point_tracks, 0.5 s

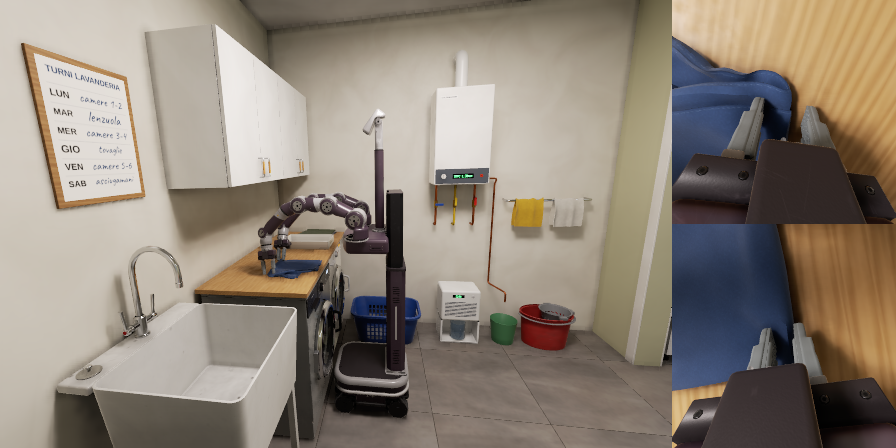R -352 222 1919, 0 91 -41, -98 8 18, 22. L -380 272 1706, 11 99 -2, -99 11 9, 44. Base. Camera 1484, -3 -98 -19
0: (281.3, 240.2, 1.968)
1: (283.0, 257.6, 1.915)
2: (276.7, 258.0, 1.922)
10: (265.9, 249.9, 1.708)
11: (262.6, 271.4, 1.709)
12: (273.5, 270.4, 1.703)
base: (0.000, 0.000, 0.000)

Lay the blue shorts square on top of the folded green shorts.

0: (282.5, 240.2, 1.967)
1: (284.6, 257.8, 1.911)
2: (275.3, 257.8, 1.927)
10: (266.0, 250.0, 1.708)
11: (262.6, 271.5, 1.709)
12: (273.5, 270.5, 1.703)
